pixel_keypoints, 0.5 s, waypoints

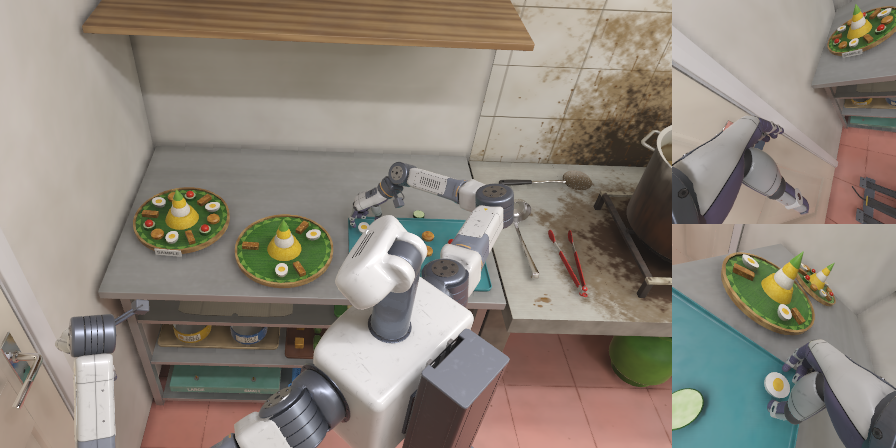R 90 2 1812, -4 74 68, -100 -4 -2, 32, tips 15 15 125, 15 79 126, 7 44 74, -10 40 66, -21 40 59. L -493 275 1175, -4 73 68, 72 50 -49, 96, tips 15 12 123, 21 -106 124, 4 -106 125, -13 -107 122, -28 -104 102. Base. Camera 1268, 4 -73 -68

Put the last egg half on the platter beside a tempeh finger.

R530460503533503503520502503t500503500i500497500m500500499r500500499l500500500 L247644500 B500500500
